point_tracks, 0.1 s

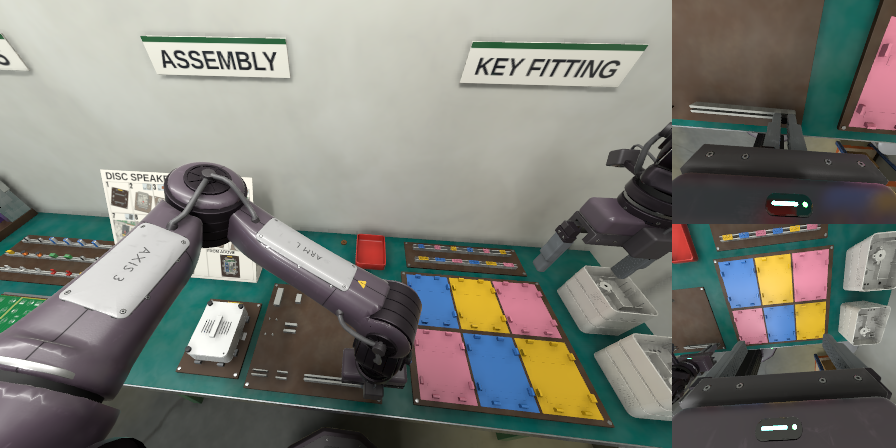R 392 67 404, 0 70 71, 99 8 -8, 110. L 67 328 527, 0 70 71, 100 6 -7, 9. Base. Camera 640, 0 -70 -71
0: (646.7, 209.2, 0.319)
1: (538.0, 261.5, 0.409)
2: (625.2, 268.8, 0.399)
10: (373.4, 363.1, 0.442)
11: (374.3, 381.7, 0.526)
12: (360.5, 380.3, 0.528)
base: (0.000, 0.000, 0.000)

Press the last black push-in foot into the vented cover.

0: (646.7, 209.1, 0.319)
1: (538.1, 261.5, 0.409)
2: (625.3, 268.8, 0.399)
10: (374.1, 359.3, 0.430)
11: (372.9, 378.8, 0.515)
12: (362.8, 377.8, 0.516)
